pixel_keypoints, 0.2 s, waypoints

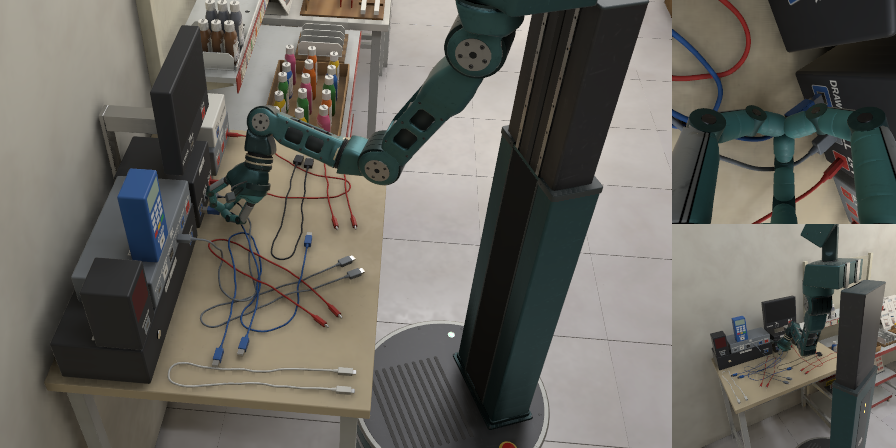R -255 -26 1743, -59 57 57, -44 -82 36, 1, tips 0 -6 138, 7 4 135, -10 6 138. Base. Camera 1220, 1 -72 -69

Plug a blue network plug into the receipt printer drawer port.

R412432500386484501383476499t500512491i493496494m514492489 B500500500
